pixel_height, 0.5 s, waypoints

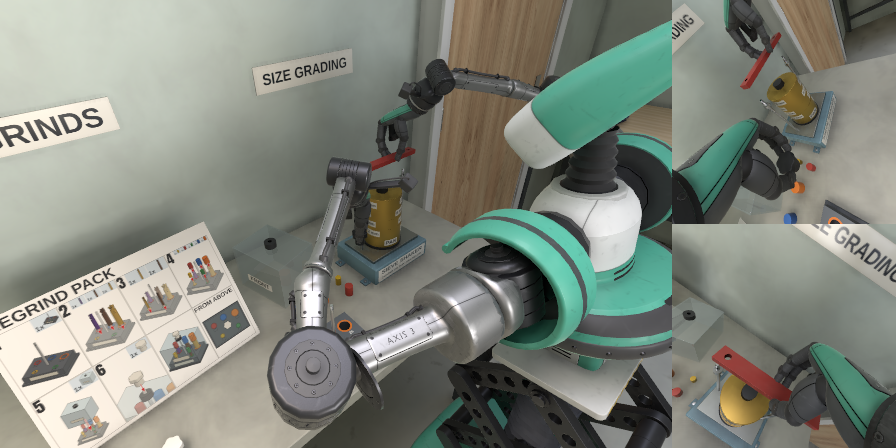R 119 392 891, -10 98 -14, -71 3 71, 21, tips 15 20 124, 23 57 125, 6 55 125, -10 43 56, -22 42 51. L 29 469 652, -1 100 1, -9 0 -100, 28, tips 14 -26 124, 24 -68 125, 7 -70 125, -10 -43 56, -22 -42 51. Base. Camera 712, -3 56 83, 100 5 0

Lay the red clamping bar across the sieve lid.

R376159298500500500485t502519496i499492497m499492496r500500500l500500500 L360231243500500500485t503485497i499508498m499506498r500500500l500500500 B500500500
